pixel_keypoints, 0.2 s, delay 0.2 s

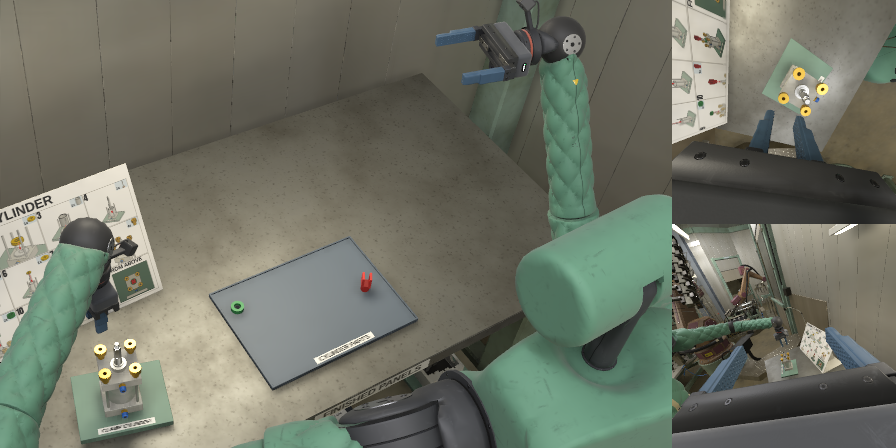R 211 -292 1645, -95 20 -24, -31 -68 66, 110. L -436 173 1697, -11 68 73, 59 64 -50, 28. Base. Camera 1656, 12 -68 -73

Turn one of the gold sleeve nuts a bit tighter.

R679237500632284500603222500 L258605522269677522256651520 B500500500
